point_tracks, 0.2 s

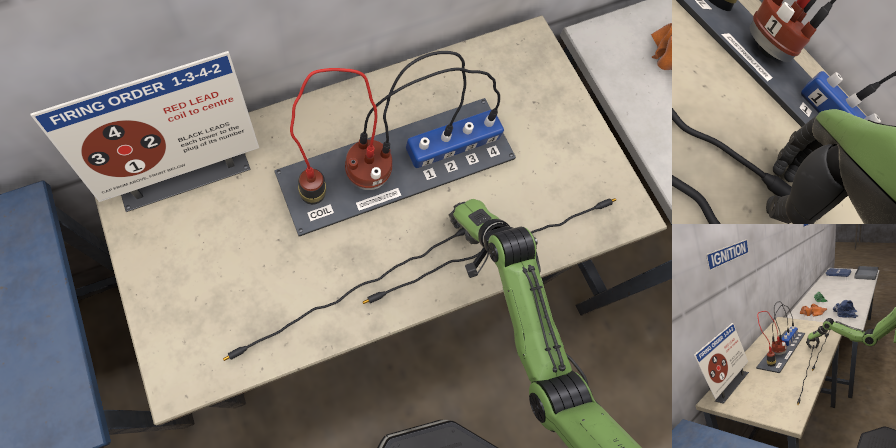R 287 13 1287, 11 26 96, -46 -84 28, 23, tips 15 28 124, 24 65 125, 7 66 126, -10 40 66. Base. Camera 1242, 0 -32 -95
0: (469.8, 214.1, 1.172)
1: (468.9, 237.0, 1.281)
2: (458.7, 220.7, 1.293)
3: (0.015, 0.028, 0.124)
4: (0.024, 0.065, 0.125)
5: (0.007, 0.066, 0.126)
6: (-0.010, 0.040, 0.066)
base: (0.000, 0.000, 0.000)

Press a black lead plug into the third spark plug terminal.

0: (469.4, 215.2, 1.178)
1: (467.8, 236.8, 1.288)
2: (459.7, 223.9, 1.298)
3: (0.015, 0.033, 0.124)
4: (0.024, 0.062, 0.126)
5: (0.007, 0.060, 0.126)
